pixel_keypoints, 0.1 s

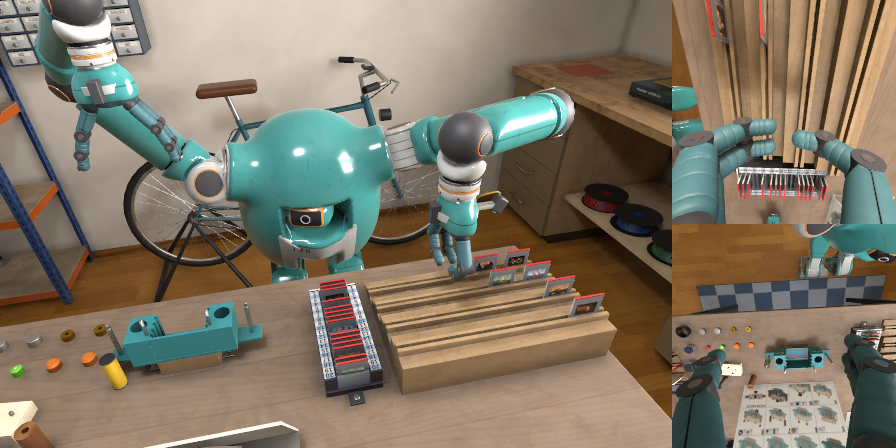R -341 -112 703, 6 83 55, 98 -14 10, 126, tips 0 -75 146, 12 74 147, -12 74 147. L 191 76 720, 5 84 55, 16 53 -83, 15, tips 0 16 130, 12 -15 130, -12 -15 131. Base. Camera 598, -6 -83 -55

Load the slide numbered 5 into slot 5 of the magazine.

R268288500249406500339390500 L645466529641565525631544529t500500500i500500501m500500500 B500500500
